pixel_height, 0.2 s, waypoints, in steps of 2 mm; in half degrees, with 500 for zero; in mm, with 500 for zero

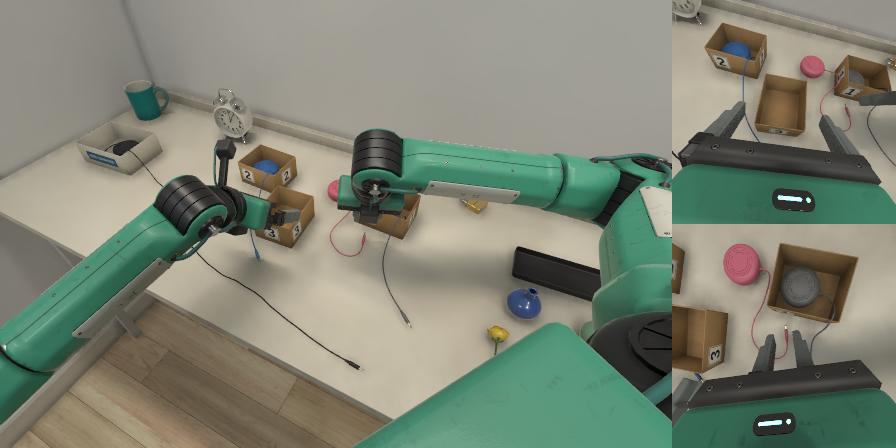R 61 495 500, 1 92 39, 99 3 -10, 26. L -132 468 501, 32 64 70, 91 0 -41, 110. Camera 1352, 0 72 70, 100 0 0

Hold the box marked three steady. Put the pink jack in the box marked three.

R365218424 L268209437
